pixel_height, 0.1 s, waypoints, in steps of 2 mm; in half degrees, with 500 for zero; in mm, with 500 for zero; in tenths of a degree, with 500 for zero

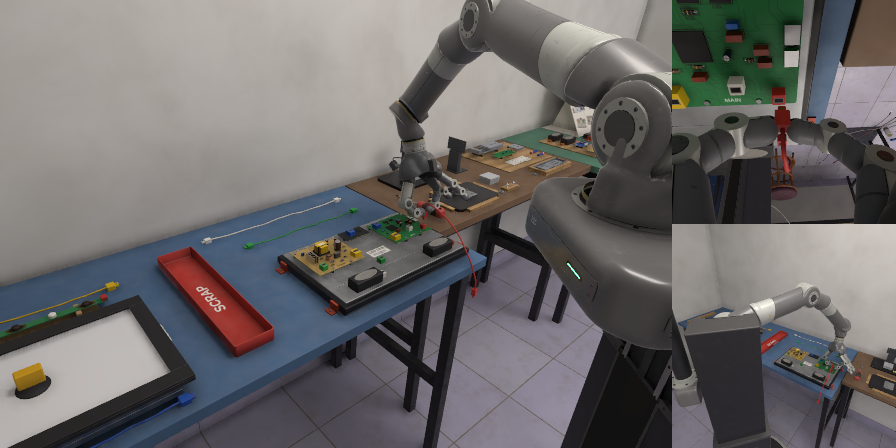R 260 563 1148, 23 95 -21, 81 -7 59, 7, tips 0 -17 157, 30 126 155, 0 13 159, -30 126 155. Base. Camera 1447, 1 46 89, 100 -3 0

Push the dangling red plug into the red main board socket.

R423215438500495501493t500519488i500500500m500470479 B500500500
